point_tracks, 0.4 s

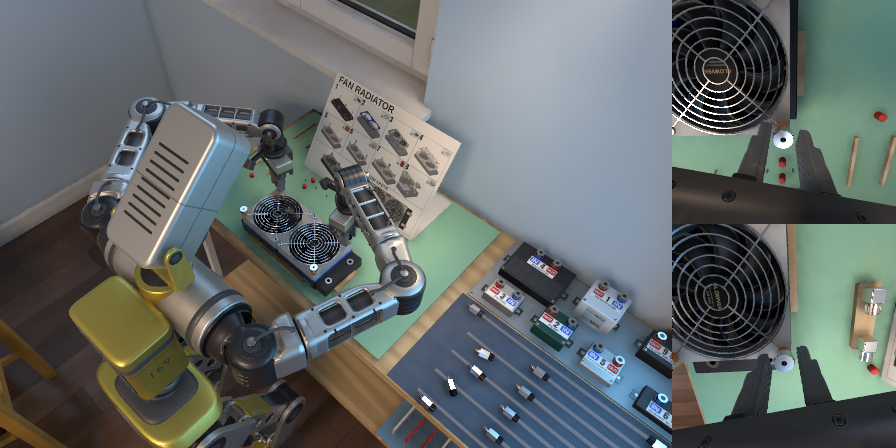R 32 32 1313, 0 62 78, 56 -65 52, 27. L -160 -114 1427, -1 61 79, -53 -67 52, 27. Base. Camera 1938, 0 -62 -79
0: (348.7, 205.0, 1.219)
1: (342.4, 241.8, 1.301)
2: (352.5, 229.4, 1.325)
10: (273.4, 150.4, 1.333)
11: (273.2, 176.6, 1.439)
12: (281.1, 187.3, 1.415)
base: (0.000, 0.000, 0.000)

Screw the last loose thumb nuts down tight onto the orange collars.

0: (348.3, 205.0, 1.219)
1: (351.0, 242.5, 1.299)
2: (343.8, 228.6, 1.327)
10: (272.8, 150.3, 1.332)
11: (268.6, 181.7, 1.427)
12: (285.4, 182.1, 1.426)
